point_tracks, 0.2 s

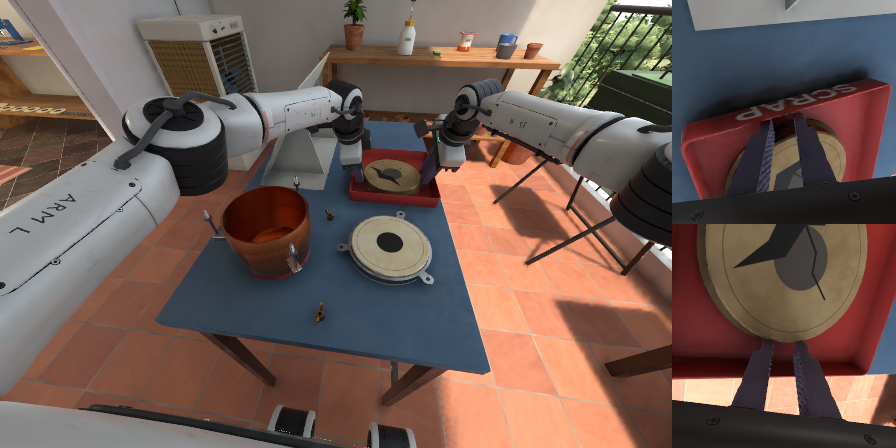R 261 -143 659, -1 33 94, 6 -94 33, 24. L 70 -150 668, 22 35 91, 5 -94 34, 24. Base. Head 8 46. Camera 405, 0 -69 -72
0: (442.3, 148.0, 0.546)
1: (424.1, 181.0, 0.652)
2: (423.0, 168.1, 0.667)
10: (352.3, 146.3, 0.559)
11: (358.5, 166.5, 0.676)
12: (358.4, 179.1, 0.661)
base: (0.000, 0.000, 0.000)
head: (0.140, 0.803)

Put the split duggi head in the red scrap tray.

0: (443.0, 148.5, 0.546)
1: (423.7, 181.4, 0.652)
2: (422.5, 168.6, 0.667)
10: (351.5, 146.0, 0.558)
11: (358.8, 166.2, 0.674)
12: (358.6, 178.8, 0.659)
